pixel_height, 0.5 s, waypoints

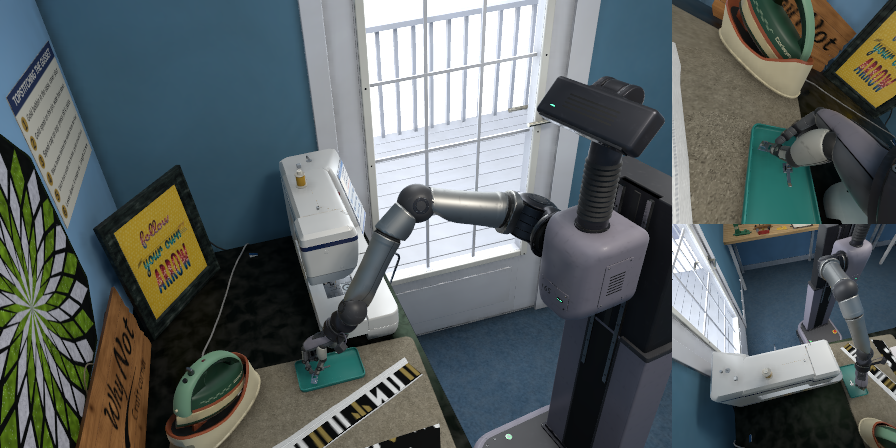R -164 1077 929, -7 96 -27, -95 2 31, 0, tips 13 36 104, 13 51 105, 6 38 53, -8 36 48. Base. Camera 1127, -6 57 82, 99 10 0

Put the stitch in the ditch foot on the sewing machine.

R317370050500566500501t500504499i500497499m500500501r500500501 B500500500
